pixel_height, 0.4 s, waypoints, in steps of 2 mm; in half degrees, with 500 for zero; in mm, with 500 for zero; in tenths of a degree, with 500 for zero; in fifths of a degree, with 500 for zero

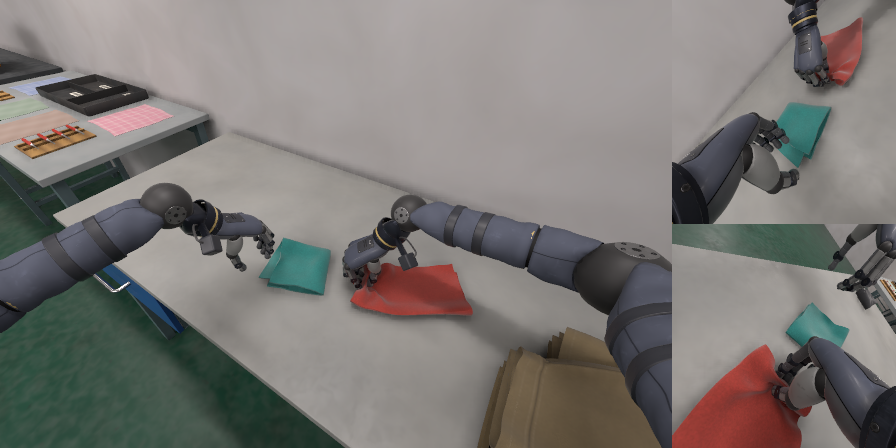R 64 571 426, 12 99 0, -99 12 1, 10, tips 15 30 125, 22 55 127, 4 54 126, -13 48 122, -28 49 109. L -178 481 423, 1 100 0, -74 1 -67, 42, tips 15 -18 124, 21 -75 126, 4 -75 126, -13 -76 122, -27 -78 109. Base. Head 0 42. Camera 1389, 0 67 74, 100 0 0

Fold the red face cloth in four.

R365277417500500506490t502523493i499488495m500493497r500499500l500500500 L254258454500500500499t500500500i500500500m500500500r500500500l500500500 B500500500
